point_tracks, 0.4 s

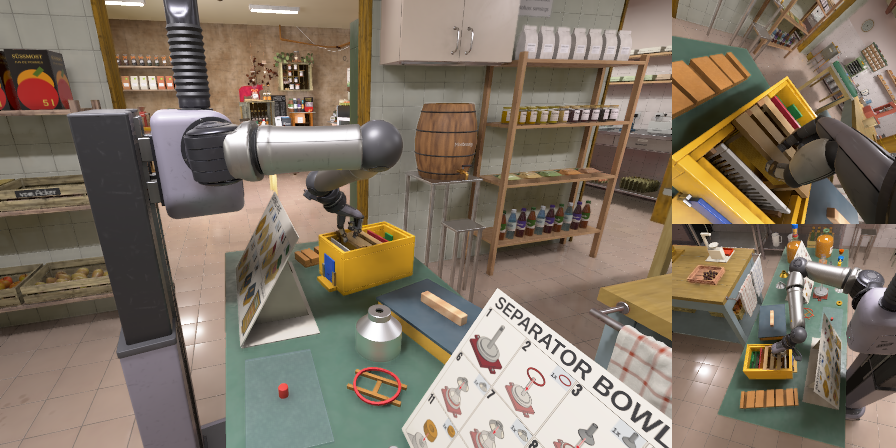R 40 39 1011, 2 94 34, 88 -17 44, 6, tips 13 27 104, 13 52 105, 5 38 53, -8 36 48. Base. Camera 517, -1 -94 -34
0: (348.8, 196.2, 0.971)
1: (345.0, 237.5, 1.006)
2: (352.8, 235.7, 1.017)
3: (0.013, 0.027, 0.104)
4: (0.013, 0.052, 0.105)
5: (0.005, 0.038, 0.053)
6: (-0.008, 0.036, 0.048)
base: (0.000, 0.000, 0.000)

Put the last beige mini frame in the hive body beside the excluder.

0: (348.7, 200.5, 0.975)
1: (345.8, 241.3, 1.011)
2: (351.8, 239.9, 1.020)
3: (0.014, 0.036, 0.101)
4: (0.015, 0.043, 0.102)
5: (0.005, 0.037, 0.054)
6: (-0.008, 0.035, 0.048)
